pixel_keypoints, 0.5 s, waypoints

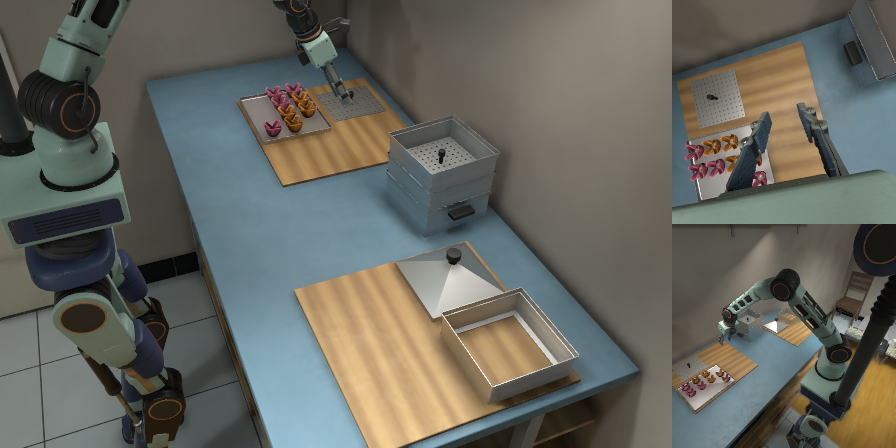R 11 -325 1601, 39 60 70, 36 61 -71, 48. Base. Camera 1822, 0 -76 -65

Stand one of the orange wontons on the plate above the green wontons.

R435255593455296586461314587 B500500500
